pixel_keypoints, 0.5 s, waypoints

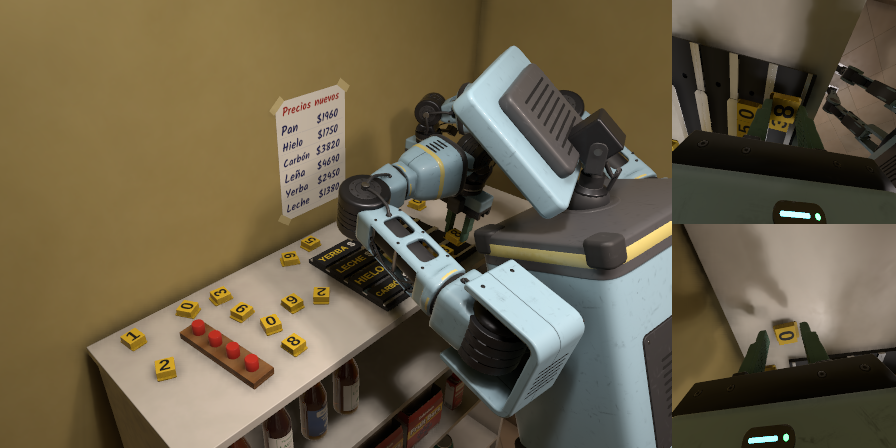R 239 -110 1532, 0 85 52, 74 35 -57, 44. L 281 18 1321, -7 80 59, 68 47 -56, 33. Base. Camera 766, -1 -85 -52

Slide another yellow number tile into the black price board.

R590376500 L629454507626524509611510506 B500500500
